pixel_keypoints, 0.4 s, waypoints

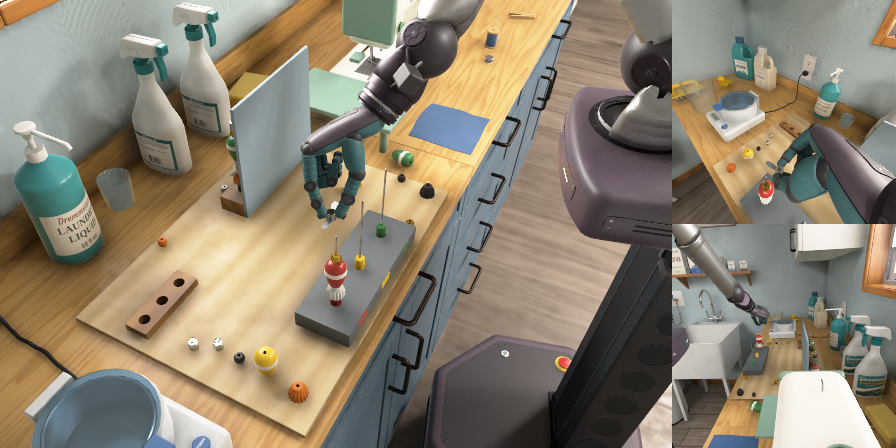R -8 -21 769, -3 97 25, -100 -4 3, 2, tips 15 33 124, 16 57 126, 7 44 67, -10 41 59, -21 40 54. Base. Camera 1608, 0 -72 -70

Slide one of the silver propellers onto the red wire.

R509355486505496486493493488t501507498i501493498m500500500r500500500l500499501 B500500500
